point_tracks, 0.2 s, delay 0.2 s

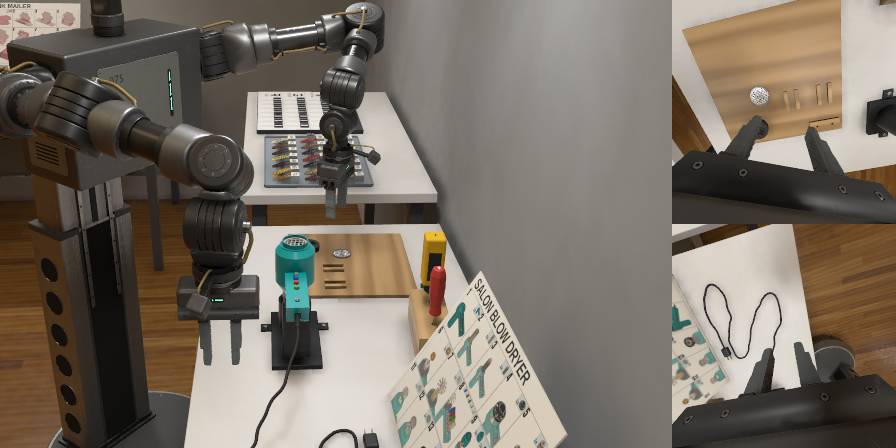R -165 189 1109, -3 90 43, -100 1 -7, 29. L 1 -39 1809, -3 91 42, -36 38 -85, 61. Base. Camera 900, 2 -90 -43
0: (217.4, 281.6, 1.058)
1: (237.7, 353.4, 1.111)
2: (203.8, 354.1, 1.107)
10: (336.7, 158.7, 1.759)
11: (328.9, 213.0, 1.775)
12: (341.3, 200.4, 1.844)
base: (0.000, 0.000, 0.000)

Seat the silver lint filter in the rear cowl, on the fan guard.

0: (217.4, 281.7, 1.058)
1: (237.7, 353.5, 1.111)
2: (203.8, 354.2, 1.107)
10: (342.8, 180.6, 1.841)
11: (335.6, 232.3, 1.858)
12: (347.4, 219.4, 1.927)
